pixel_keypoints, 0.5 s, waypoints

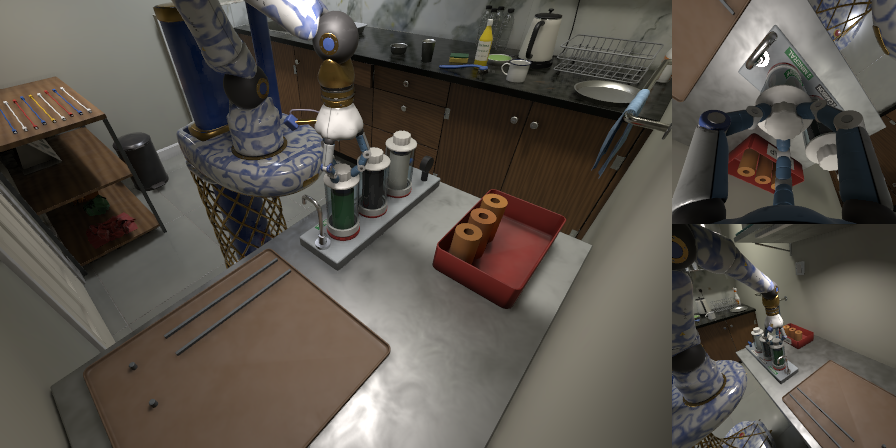R 10 -112 691, 4 74 67, 47 -61 64, 34, tips 0 -24 145, 21 12 145, -23 12 145. Base. Camera 582, -4 -74 -67

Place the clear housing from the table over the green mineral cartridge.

R502340503495421527512420476t500527486i466484477m535479475 B500500500
